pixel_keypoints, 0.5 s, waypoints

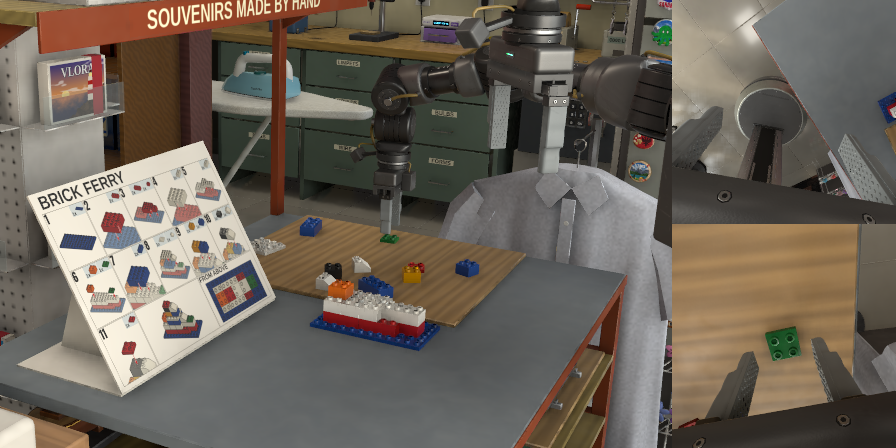R 111 -1 2009, -3 95 30, 35 -27 90, 51. L 209 -84 1102, -3 95 30, -31 -29 91, 110. Base. Camera 639, 3 -95 -30

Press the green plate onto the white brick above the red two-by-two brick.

R556429504547521504558506504 L693227500 B500500500
